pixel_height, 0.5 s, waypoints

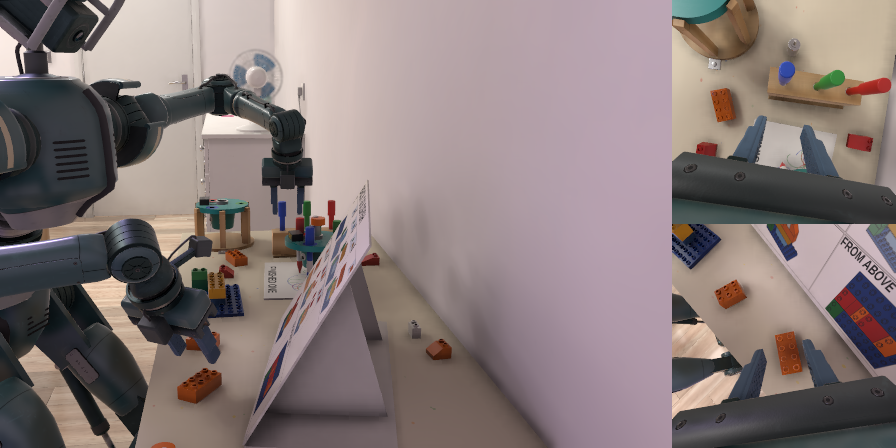R -192 405 883, 23 84 50, 91 0 -41, 48. L -106 341 1518, -2 94 34, 100 0 8, 45. Base. Camera 473, 0 24 97, 100 -2 0

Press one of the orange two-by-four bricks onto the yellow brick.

R202377019 B500500500
